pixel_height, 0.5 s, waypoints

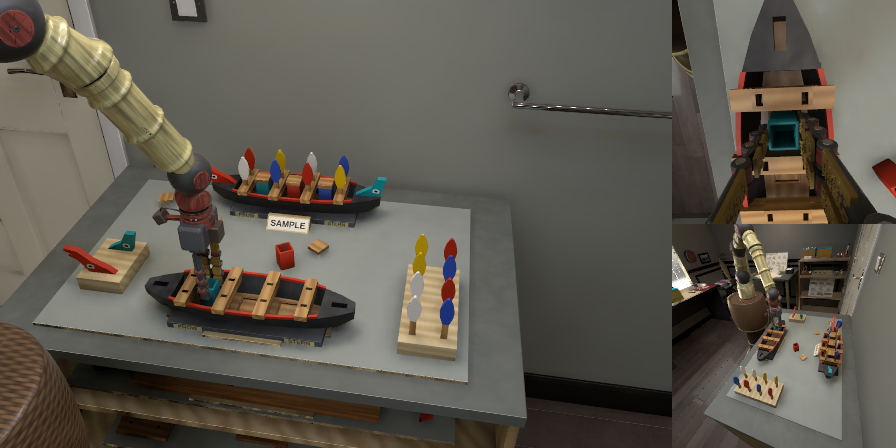R -284 870 973, -1 100 -1, 18 1 98, 36. Base. Camera 966, -1 59 81, 100 1 0

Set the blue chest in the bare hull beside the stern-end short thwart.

R207283096500500500516 B500500500
